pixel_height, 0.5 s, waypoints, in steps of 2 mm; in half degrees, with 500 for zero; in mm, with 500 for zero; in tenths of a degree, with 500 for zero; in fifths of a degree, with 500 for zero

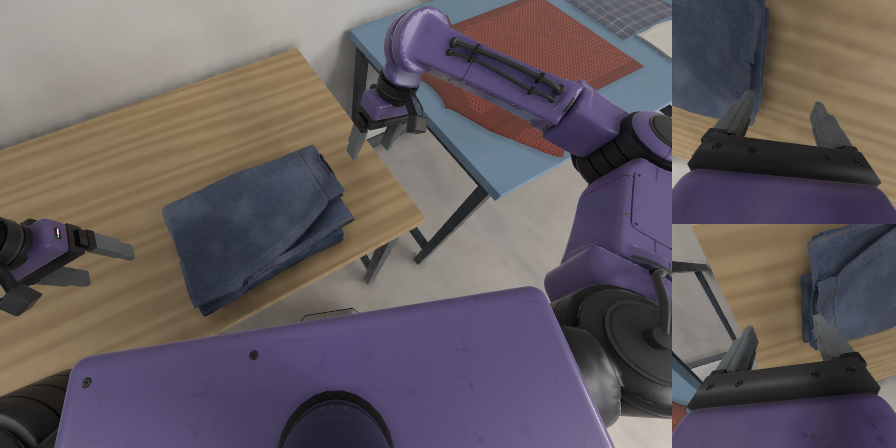R 73 463 387, -21 97 -12, -85 -24 -46, 79. L -404 464 130, 18 98 10, -86 20 -47, 79. Base. Head -9 66. Camera 1427, 0 91 41, 100 0 0

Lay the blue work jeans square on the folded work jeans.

R400133509501500496511 L039277509500500500511 B500500500
